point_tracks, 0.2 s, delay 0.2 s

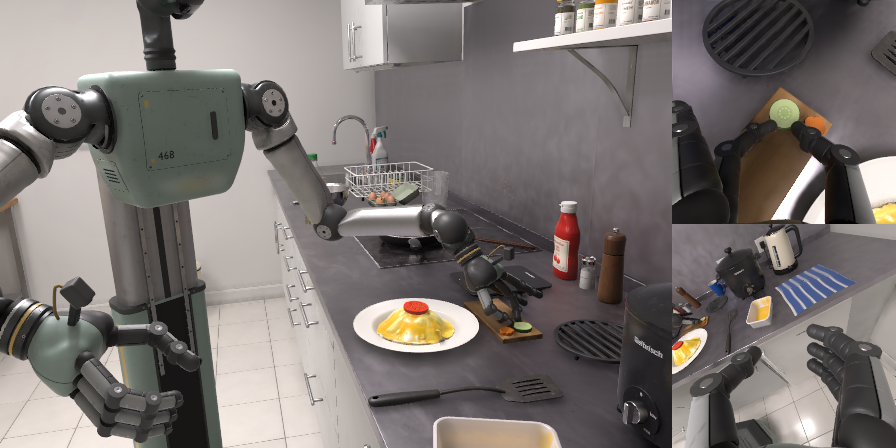R -174 172 577, 92 39 9, -12 49 -86, 53, tips 0 -36 145, 23 34 147, 0 35 147, -23 35 146. L 377 201 1154, 51 82 -26, -71 23 -67, 15, tips 0 17 145, 23 -101 131, 0 -15 147, -23 -102 129. Base. Camera 531, -5 -97 -25
0: (64.8, 342.7, 0.566)
1: (185.0, 359.3, 0.608)
2: (159.3, 410.4, 0.546)
3: (0.000, -0.036, 0.145)
4: (0.023, 0.034, 0.147)
5: (0.000, 0.035, 0.147)
6: (-0.023, 0.035, 0.146)
10: (478.5, 269.8, 1.185)
11: (506.9, 319.8, 1.142)
12: (514.8, 314.1, 1.166)
13: (0.000, 0.017, 0.145)
14: (0.023, -0.101, 0.131)
15: (0.000, -0.015, 0.147)
16: (-0.023, -0.102, 0.129)
base: (0.000, 0.000, 0.000)

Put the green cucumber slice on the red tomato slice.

0: (64.9, 342.5, 0.566)
1: (185.0, 359.1, 0.609)
2: (159.3, 410.2, 0.546)
10: (487.0, 273.5, 1.161)
11: (518.7, 323.6, 1.123)
12: (525.1, 317.1, 1.149)
13: (0.000, 0.018, 0.145)
14: (0.023, -0.103, 0.129)
15: (0.000, -0.016, 0.147)
16: (-0.023, -0.103, 0.129)
